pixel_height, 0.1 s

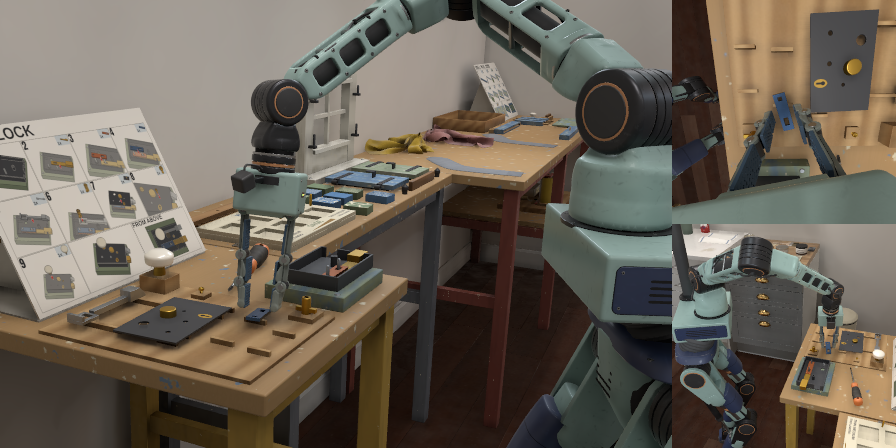R -97 389 1100, -7 99 -15, -98 -4 17, 35. Base. Camera 429, 1 25 97, 100 -4 0

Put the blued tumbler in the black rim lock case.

R259299030499500500500
